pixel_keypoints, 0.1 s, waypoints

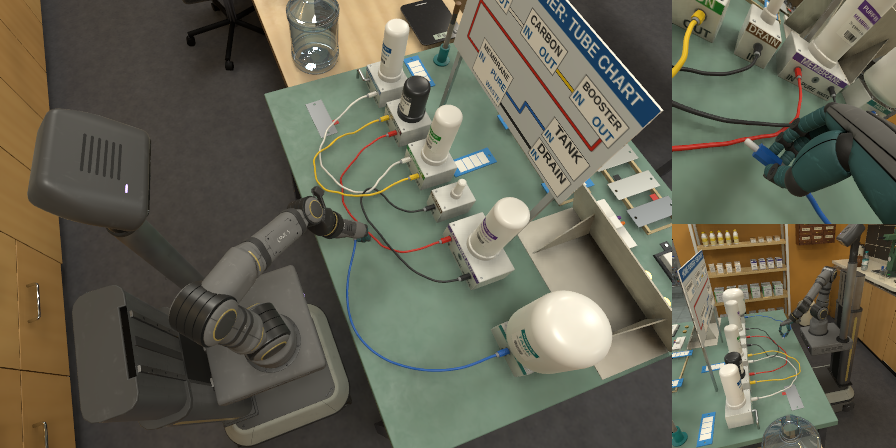R 49 31 1061, 6 28 96, 99 13 -10, 8, tips 13 30 103, 20 51 105, 4 50 105. Base. Camera 1043, 0 -41 -91

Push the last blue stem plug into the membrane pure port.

R525501492522520493530523492t502519492i498489496m500491496 B500499500
